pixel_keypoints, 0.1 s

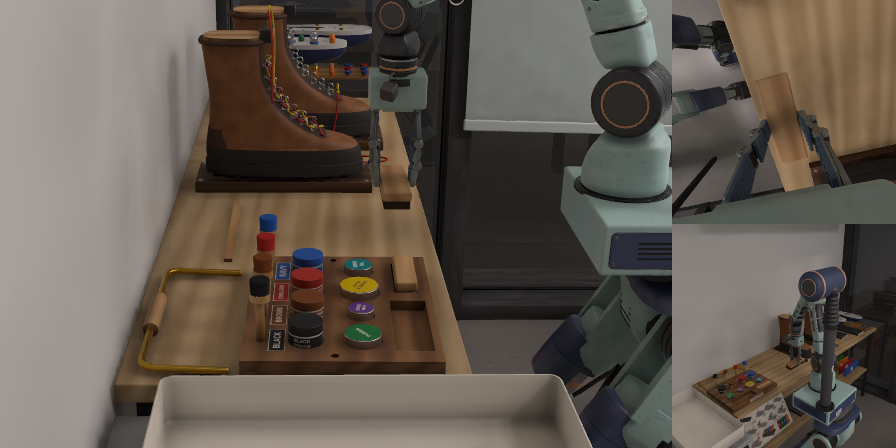R 102 -89 1841, -1 93 37, -100 0 -4, 49. Base. Camera 687, 1 -93 -37

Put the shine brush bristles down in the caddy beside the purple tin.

R561330472576431472541431472 B500500500
